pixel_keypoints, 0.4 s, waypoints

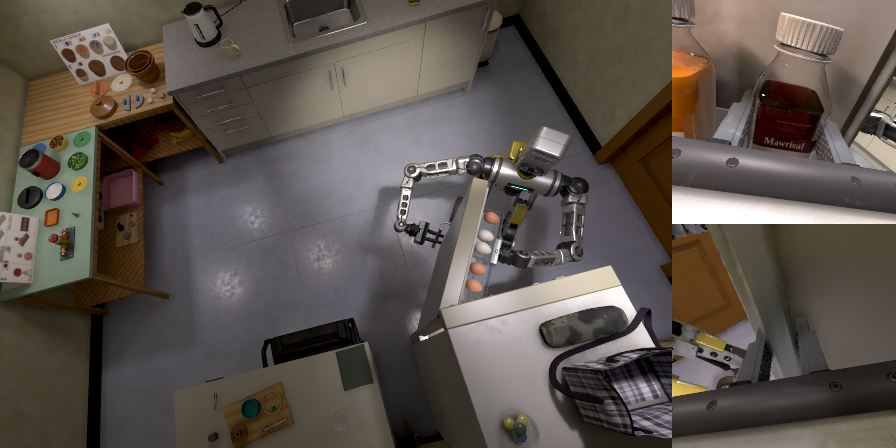R 521 75 1743, 94 32 -10, -33 90 -29, 25. L 560 89 1475, -93 -28 25, 34 -89 29, 55. Base. Camera 1795, -13 -35 -93

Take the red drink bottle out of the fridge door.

R579509499604517499602522503 L666536468638514466634535468 B500500500
